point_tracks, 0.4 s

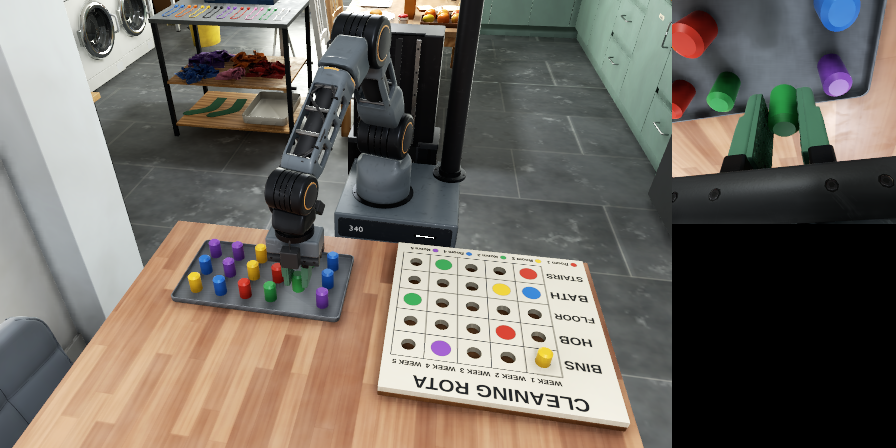R -72 98 989, 1 81 59, 98 10 -15, 23. Base. Camera 1665, -1 -81 -59
0: (293.2, 223.3, 0.919)
1: (285.9, 273.5, 0.993)
2: (307.9, 276.0, 0.986)
base: (0.000, 0.000, 0.000)

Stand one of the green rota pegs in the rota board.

0: (336.1, 217.8, 0.871)
1: (331.3, 271.6, 0.943)
2: (342.3, 272.9, 0.940)
